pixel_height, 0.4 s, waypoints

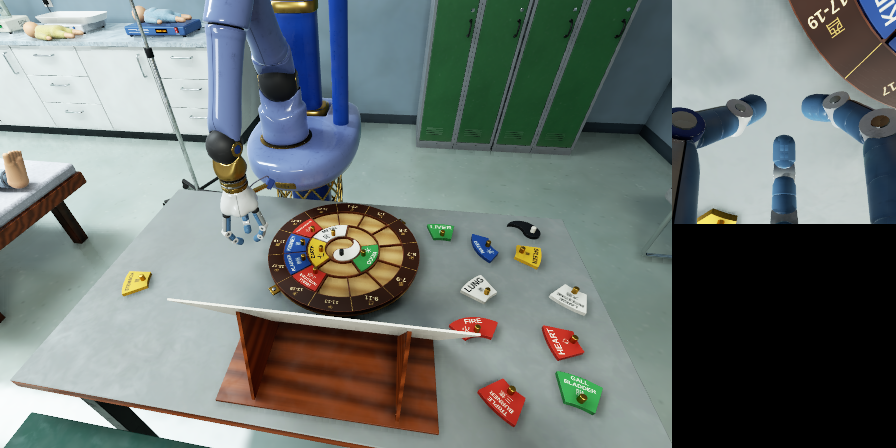R -244 592 654, 0 100 0, 23 0 -97, 30, tips 0 -23 147, 20 12 147, -20 11 147. Base. Camera 659, -2 65 76, 100 3 0

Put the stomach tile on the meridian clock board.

R190249066500469500501t500500500i499499500m500500500 B500500500
